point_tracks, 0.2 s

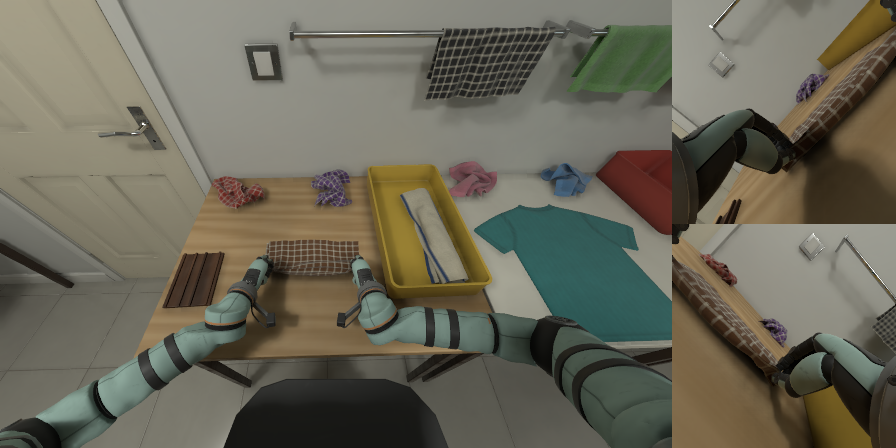R 53 127 674, -7 15 99, -12 -98 15, 0, tips 14 37 102, 18 48 105, 5 48 105. L -183 127 673, 7 15 99, -12 98 -14, 0, tips 13 -37 102, 16 -49 105, 4 -47 104. Base. Head 0 46. Camera 619, 0 -64 -77
0: (362.1, 270.6, 0.556)
1: (354.7, 272.7, 0.673)
2: (353.7, 265.4, 0.675)
3: (0.014, 0.037, 0.102)
4: (0.018, 0.048, 0.105)
5: (0.005, 0.048, 0.105)
10: (250.7, 270.8, 0.555)
11: (268.0, 272.6, 0.671)
12: (269.1, 265.3, 0.674)
13: (0.013, -0.037, 0.102)
14: (0.016, -0.049, 0.105)
15: (0.004, -0.047, 0.104)
base: (0.000, 0.000, 0.000)
head: (-0.001, 0.798)

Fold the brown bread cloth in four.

0: (362.1, 273.1, 0.556)
1: (354.6, 274.2, 0.673)
2: (353.7, 266.8, 0.675)
3: (0.017, 0.063, 0.087)
4: (0.016, 0.028, 0.094)
5: (0.004, 0.038, 0.099)
10: (250.2, 272.9, 0.555)
11: (267.8, 274.2, 0.672)
12: (268.9, 266.8, 0.674)
13: (0.017, -0.063, 0.087)
14: (0.017, -0.029, 0.095)
15: (0.004, -0.038, 0.100)
